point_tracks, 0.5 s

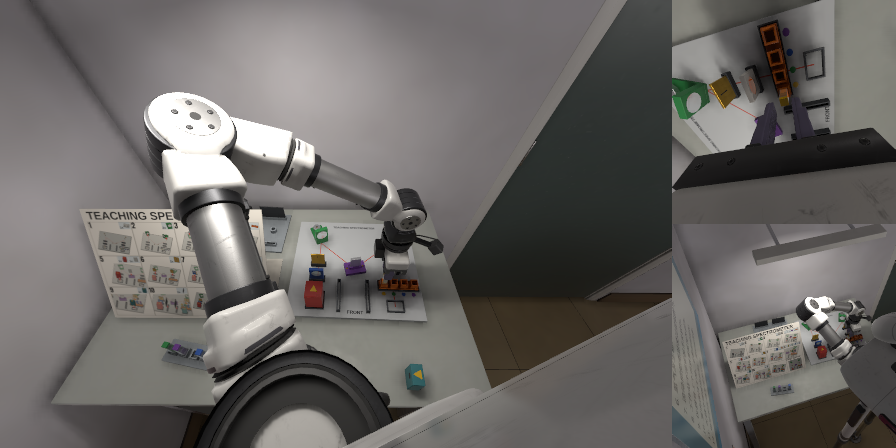R 136 122 632, 1 67 74, -4 74 -67, 23. Base. Head -20 48. Camera 654, 0 -67 -74
0: (395.0, 241.4, 0.543)
1: (385.9, 262.4, 0.647)
2: (387.6, 276.7, 0.618)
base: (0.000, 0.000, 0.000)
head: (-0.348, 0.836)

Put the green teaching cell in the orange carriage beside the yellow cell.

0: (349.5, 239.4, 0.523)
1: (348.1, 260.8, 0.627)
2: (347.5, 276.5, 0.597)
head: (-0.350, 0.837)
